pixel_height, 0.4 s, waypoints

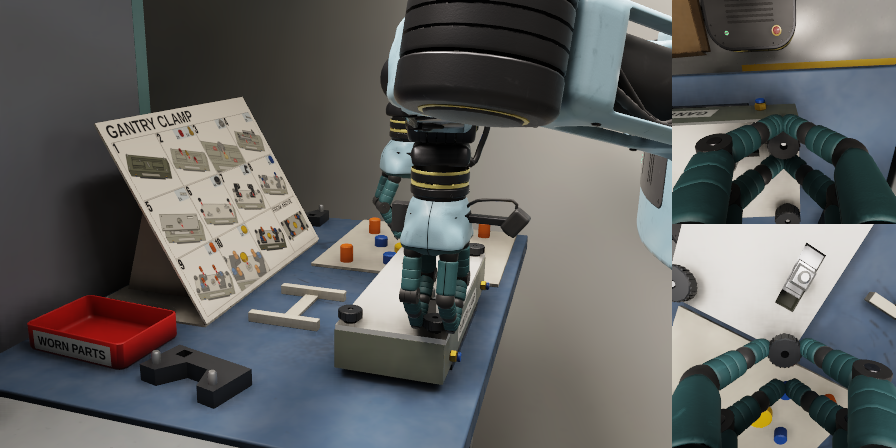R 109 281 1015, 0 100 0, -98 0 -18, 20, tips 19 -18 131, 19 19 131, -19 8 127, -19 -6 127. L 106 292 691, 0 100 0, -38 0 -92, 0, tips 19 5 130, 19 -7 131, -19 -6 131, -19 6 131. Base. Camera 370, 0 26 96, 100 0 0

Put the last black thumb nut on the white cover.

R407227087500500501486t500506498i499489496m500502501r500498501 L434315078500502500500t500491495i500515493m500514493r500486493 B500500500
